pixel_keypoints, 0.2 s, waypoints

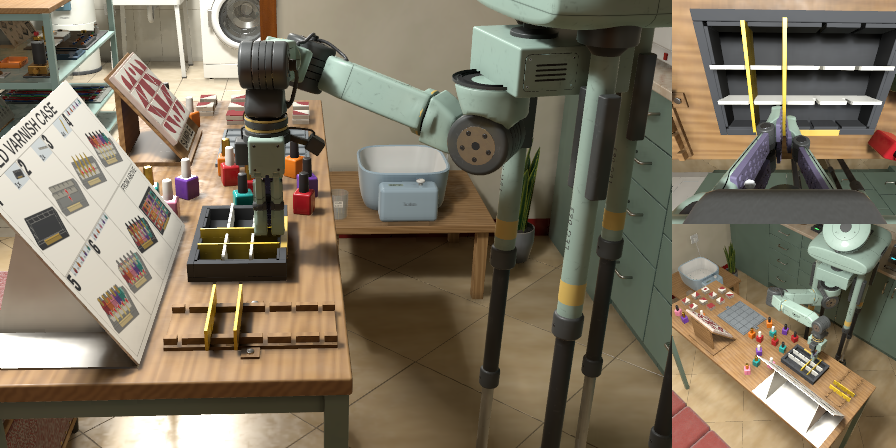R -103 -2 1266, 0 91 41, -5 -41 91, 3. Base. Camera 562, 1 -92 -40

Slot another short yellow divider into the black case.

R431392502433505503433497500 B500500500
